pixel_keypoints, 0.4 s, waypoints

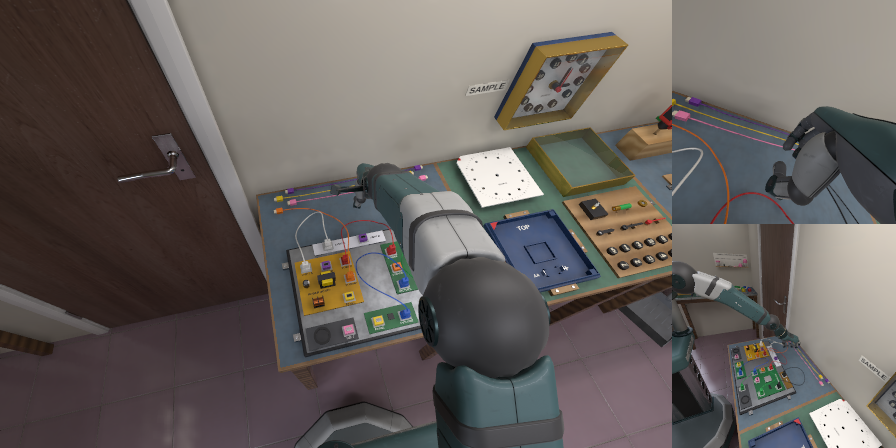R 54 -73 828, -18 49 85, 13 -85 52, 11, tips 17 28 106, 17 65 108, 6 43 74. Base. Head 77 58. Camera 742, 0 -52 -85

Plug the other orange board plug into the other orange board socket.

R462413540458467530457450534t500500500i500500500m500500500 E499500
